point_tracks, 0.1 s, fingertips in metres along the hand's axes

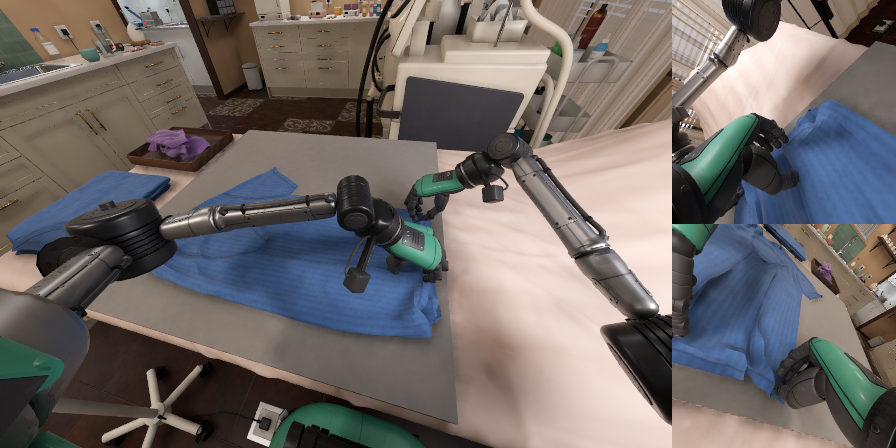R 215 -18 568, 2 67 74, -92 -28 28, 6, tips 15 38 123, 21 58 125, 4 59 125, -13 54 122, -27 56 109. L 150 97 446, 14 52 84, -97 -12 23, 45, tips 14 -17 125, 21 -77 125, 4 -77 126, -13 -77 121, -28 -79 109. Base. Head 15 35. Camera 1214, -6 -68 -73
0: (434.5, 176.8, 0.479)
1: (425.0, 217.2, 0.564)
2: (414.5, 214.4, 0.571)
3 thumb: (0.015, 0.038, 0.123)
4 index: (0.021, 0.058, 0.125)
5 middle: (0.004, 0.059, 0.125)
6 ring: (-0.013, 0.054, 0.122)
7 little: (-0.027, 0.056, 0.109)
10: (421.7, 245.2, 0.345)
11: (393.4, 268.9, 0.454)
12: (427.6, 274.3, 0.439)
13 thumb: (0.014, -0.017, 0.125)
14 index: (0.021, -0.077, 0.125)
15 middle: (0.004, -0.077, 0.126)
16 ring: (-0.013, -0.077, 0.121)
17 little: (-0.028, -0.079, 0.109)
base: (0.000, 0.000, 0.000)
head: (0.263, 0.611)

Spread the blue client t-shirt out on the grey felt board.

0: (434.6, 178.1, 0.481)
1: (426.1, 218.5, 0.566)
2: (413.7, 215.2, 0.574)
3 thumb: (0.015, 0.034, 0.124)
4 index: (0.021, 0.059, 0.125)
5 middle: (0.004, 0.060, 0.125)
6 ring: (-0.013, 0.055, 0.122)
10: (420.9, 248.9, 0.352)
11: (393.1, 271.4, 0.460)
12: (426.9, 276.8, 0.445)
13 thumb: (0.015, -0.016, 0.125)
16 ring: (-0.013, -0.077, 0.122)
